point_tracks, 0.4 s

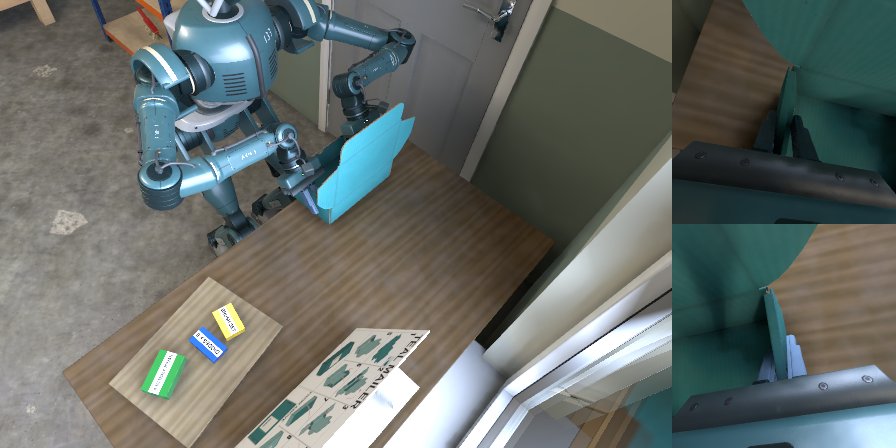R -51 -44 1190, 38 80 46, -69 58 -44, 9. L 104 -189 1279, 36 82 45, -70 56 -45, 21. Base. Camera 986, 5 -56 -82
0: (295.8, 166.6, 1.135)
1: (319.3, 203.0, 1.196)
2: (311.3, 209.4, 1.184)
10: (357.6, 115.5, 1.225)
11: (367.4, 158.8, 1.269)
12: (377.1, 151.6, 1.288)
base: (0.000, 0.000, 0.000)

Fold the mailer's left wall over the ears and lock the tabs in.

0: (294.8, 168.2, 1.138)
1: (317.4, 205.4, 1.197)
2: (311.8, 209.9, 1.188)
10: (358.8, 115.2, 1.223)
11: (370.5, 157.1, 1.272)
12: (377.3, 151.8, 1.284)
